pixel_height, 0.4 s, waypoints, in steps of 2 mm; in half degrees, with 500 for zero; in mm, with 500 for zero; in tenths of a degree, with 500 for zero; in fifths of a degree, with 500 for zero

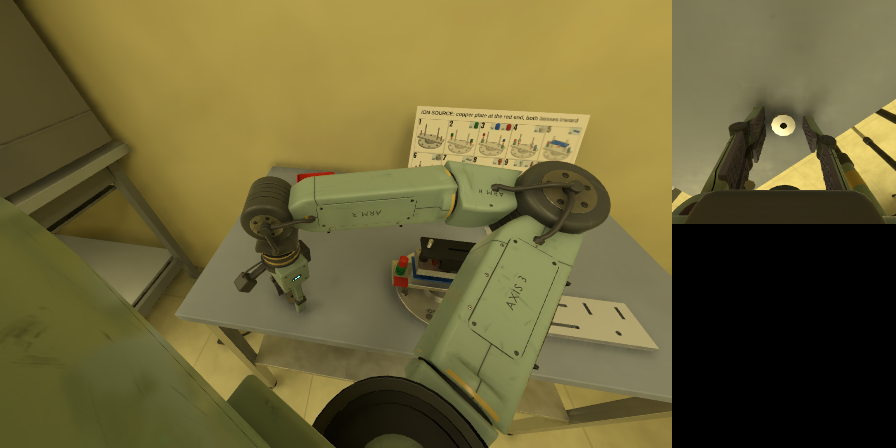R -93 459 244, -1 100 0, 63 0 -78, 48. Base. Head 33 45. Camera 1330, 0 71 71, 100 0 0

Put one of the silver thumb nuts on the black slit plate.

R292294436500500500475 B500500500 E499500
